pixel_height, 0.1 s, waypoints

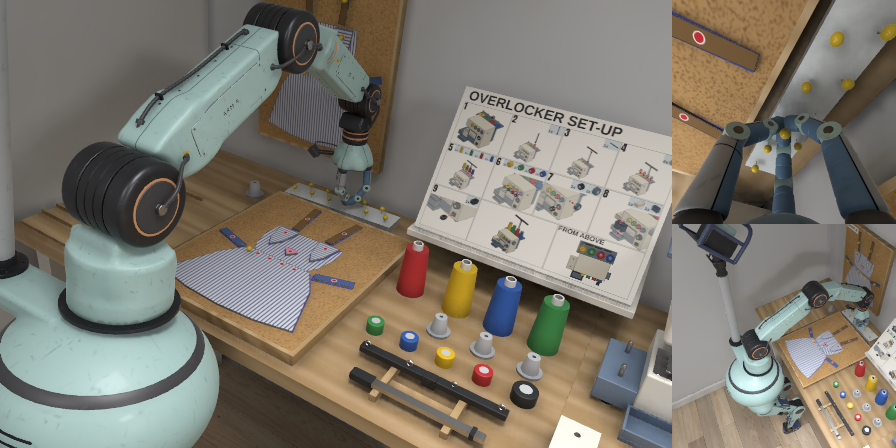R 88 644 1266, 0 100 -1, 53 1 85, 0, tips 0 -6 144, 7 3 145, -6 3 144. Base. Camera 668, 5 49 87, 100 -9 0

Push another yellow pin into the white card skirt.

R347199023t500504498i493497496m507497496 B500500500
